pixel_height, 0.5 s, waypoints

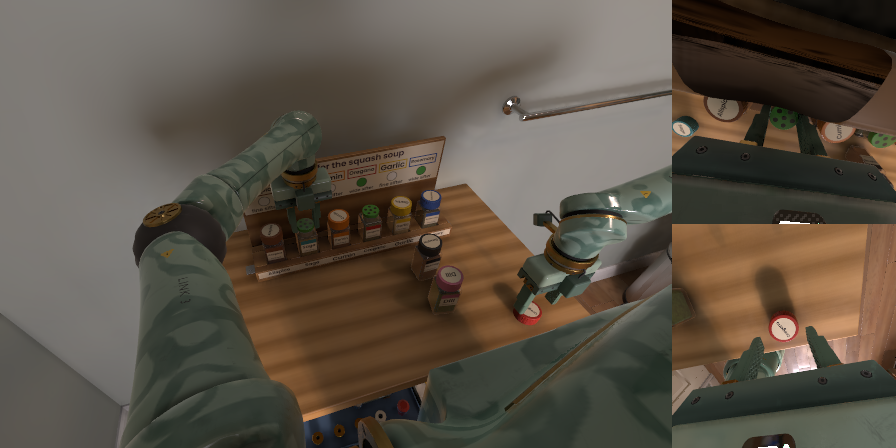R 364 556 361, 0 100 0, 96 0 28, 59. L -77 502 525, 0 100 1, 96 0 29, 37. Base. Camera 609, -2 69 72, 100 2 0

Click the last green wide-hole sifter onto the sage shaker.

R535300053500500500500 L304221113499500500488 B500500500
